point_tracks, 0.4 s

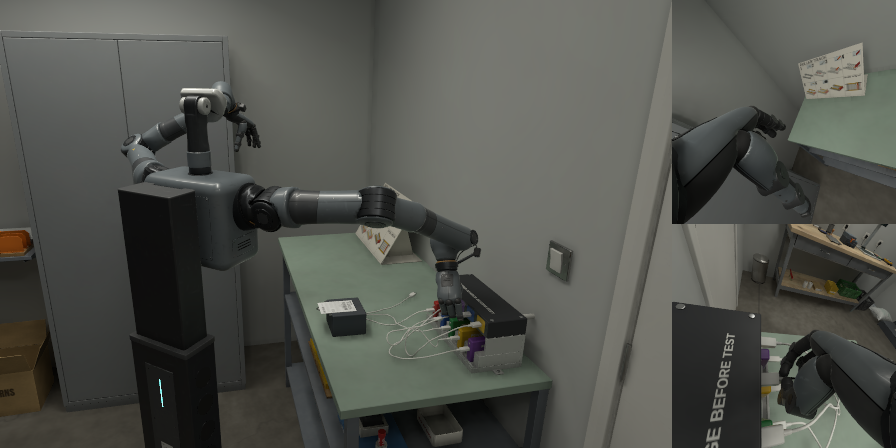R 356 269 1428, 25 88 40, -28 46 -84, 0, tips 15 40 107, 24 53 109, 6 45 67, -13 42 59. L -337 -293 1855, -1 95 30, -48 26 -84, 96, tips 17 13 122, 29 -106 123, 6 -107 125, -18 -107 121. Base. Camera 1668, 1 -95 -30
0: (450.8, 281.3, 1.380)
1: (457.6, 313.4, 1.437)
2: (457.1, 317.7, 1.420)
3: (0.015, 0.040, 0.107)
4: (0.024, 0.053, 0.109)
5: (0.006, 0.045, 0.067)
6: (-0.013, 0.042, 0.059)
10: (244.3, 112.9, 1.819)
11: (236.0, 147.4, 1.806)
12: (255.3, 143.4, 1.904)
13: (0.017, 0.013, 0.122)
14: (0.029, -0.106, 0.123)
15: (0.006, -0.107, 0.125)
16: (-0.018, -0.107, 0.121)
base: (0.000, 0.000, 0.000)

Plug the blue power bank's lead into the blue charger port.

0: (452.4, 281.7, 1.380)
1: (459.3, 313.6, 1.438)
2: (458.9, 317.9, 1.421)
3: (0.019, 0.053, 0.100)
4: (0.023, 0.038, 0.100)
5: (0.006, 0.045, 0.065)
6: (-0.013, 0.043, 0.058)
10: (246.0, 113.2, 1.821)
11: (237.6, 147.6, 1.808)
12: (256.8, 143.7, 1.906)
base: (0.000, 0.000, 0.001)
